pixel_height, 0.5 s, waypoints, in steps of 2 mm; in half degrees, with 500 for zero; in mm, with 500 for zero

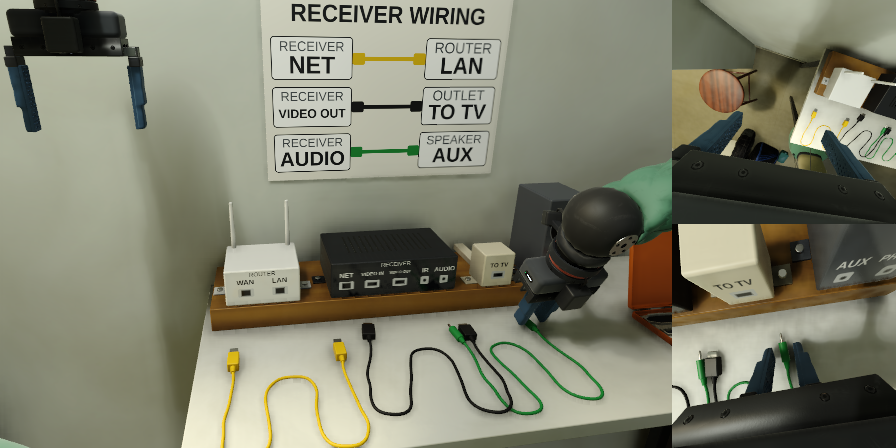R 314 389 626, -10 91 41, 97 0 25, 27. L -303 84 569, 0 100 0, 97 0 23, 110. Camera 1213, 0 36 93, 100 -1 0

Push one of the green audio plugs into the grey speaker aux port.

R530318408 L086119565500500500500
